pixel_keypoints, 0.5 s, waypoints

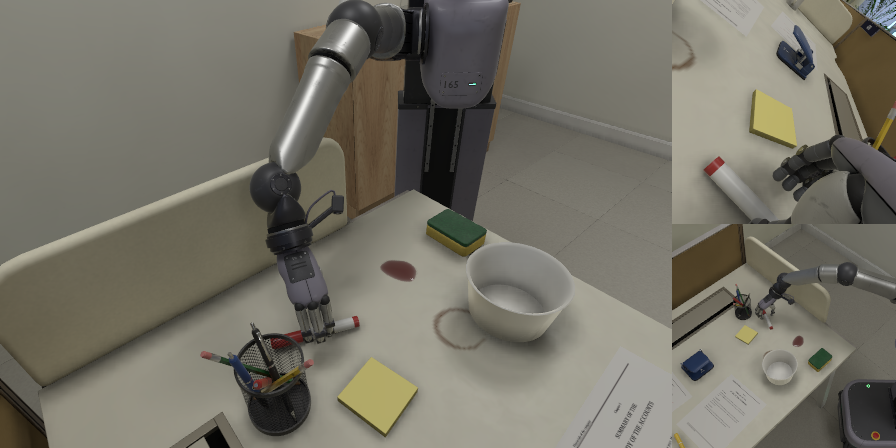R -23 139 595, 12 77 63, 28 58 -77, 37, tips 13 15 104, 18 64 105, 4 65 105, -11 64 102. Camera 1262, -5 -79 -61

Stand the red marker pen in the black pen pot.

R471574532481638522489674535t500502500i500497500m500495500r500497500
